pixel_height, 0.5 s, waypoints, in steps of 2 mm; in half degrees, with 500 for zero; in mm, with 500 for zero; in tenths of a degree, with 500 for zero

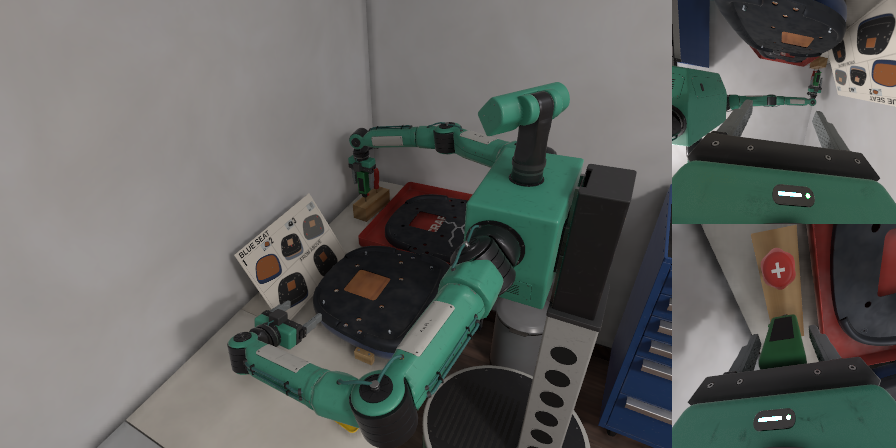R 26 975 1734, 1 100 0, 80 -1 -60, 72. L -170 839 843, 52 27 81, -84 0 54, 90. Base. Camera 1877, -5 56 83, 100 10 0

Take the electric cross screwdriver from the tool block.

R363182451501500501460 L301311519 B500500500
